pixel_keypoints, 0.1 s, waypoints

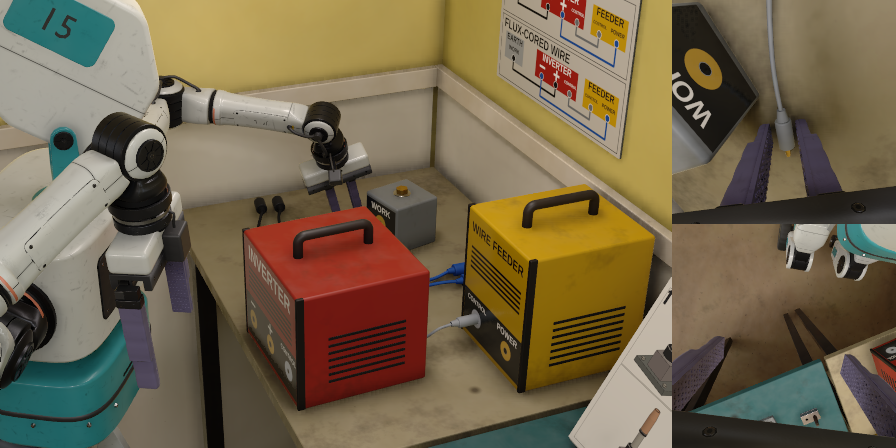R -200 134 1313, 6 83 55, 16 -55 82, 128. L 27 -10 2235, 20 68 70, -94 34 -6, 26. Base. Camera 1066, 0 -88 -47

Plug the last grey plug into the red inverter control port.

R315543501312730500348612501 L500428500508494500517488500 B500500500
